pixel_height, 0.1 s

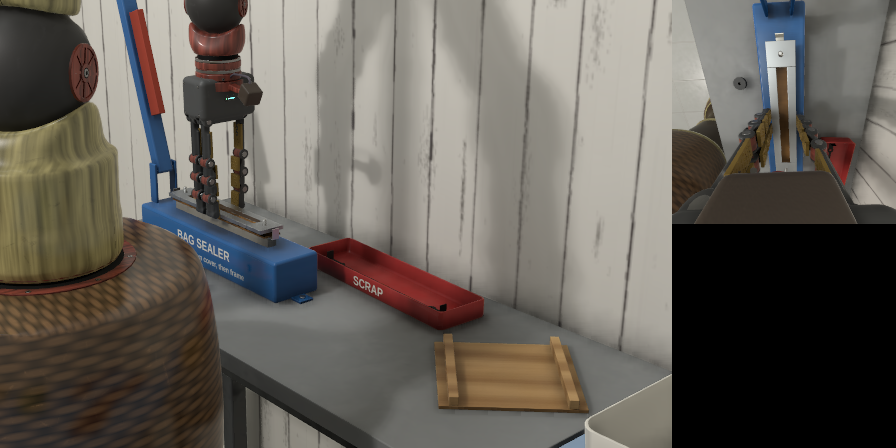R -162 474 1480, 0 100 -1, 76 0 65, 39. Camera 576, 0 33 94, 100 0 0

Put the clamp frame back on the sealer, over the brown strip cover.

R222199097500500500494
